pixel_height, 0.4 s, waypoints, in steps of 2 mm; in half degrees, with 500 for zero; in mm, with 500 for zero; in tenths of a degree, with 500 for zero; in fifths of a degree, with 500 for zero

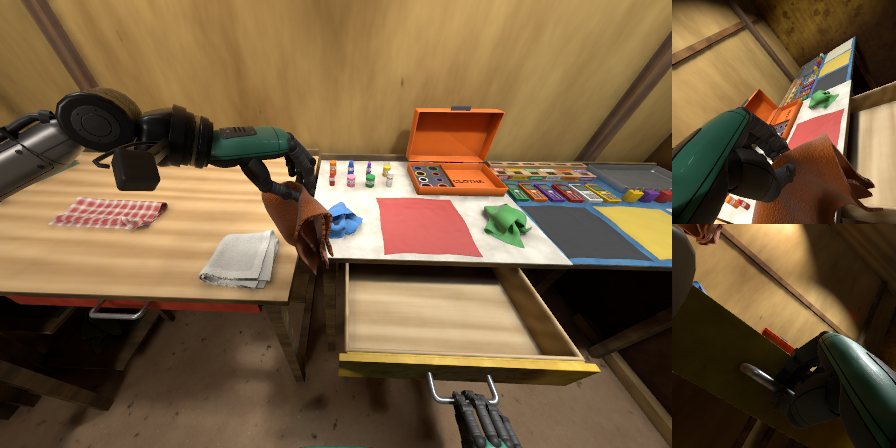R 235 540 93, 3 41 91, 1 -91 41, 6, tips 15 37 123, 20 58 124, 4 59 124, -13 59 121, -27 59 109. L -58 199 298, 38 90 19, -81 43 -41, 5, tips 15 -41 122, 19 -62 126, 3 -61 125, -13 -55 123, -28 -56 109. Base. Head 0 32. Camera 1261, 0 66 75, 100 0 0

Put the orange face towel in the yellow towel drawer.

R462414361500500500494t502529485i500483492m500496498r501496499l500501500 L298192531500500500495t505474487i501521492m501510496r500502499l500499500 E500500
